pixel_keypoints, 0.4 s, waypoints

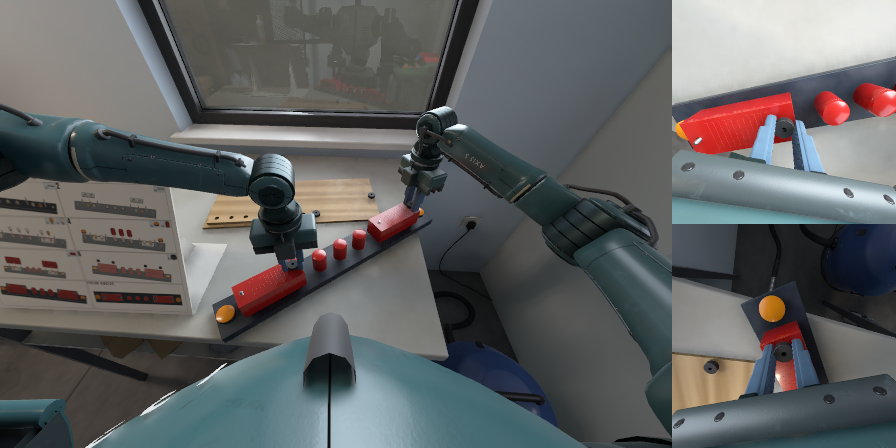R 204 -55 605, 0 70 72, 42 65 -63, 21. L -91 84 471, 0 69 72, 99 -10 10, 21. Base. Head -1 46. Camera 474, 0 -70 -72

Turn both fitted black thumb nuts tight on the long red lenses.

R586410499570463496577474503 L447499500469556501443560499 B500500500
